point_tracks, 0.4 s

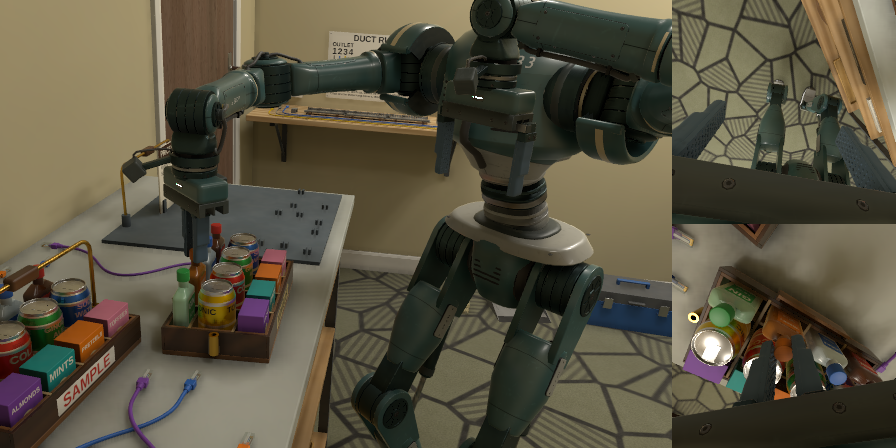R -210 40 895, -7 93 35, -65 -31 70, 17. L 193 -67 818, -6 93 35, -66 -30 68, 110. Base. Camera 1304, 6 -93 -35
0: (193.8, 172.8, 0.853)
1: (200.9, 254.3, 0.882)
2: (189.0, 245.9, 0.907)
10: (489.4, 85.1, 0.775)
11: (438.8, 163.0, 0.862)
12: (517.3, 186.5, 0.773)
base: (0.000, 0.000, 0.000)

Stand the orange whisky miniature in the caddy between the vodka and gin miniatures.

0: (194.2, 176.7, 0.855)
1: (200.4, 257.2, 0.886)
2: (190.2, 250.0, 0.908)
10: (489.6, 85.1, 0.775)
11: (438.9, 163.0, 0.862)
12: (517.4, 186.5, 0.773)
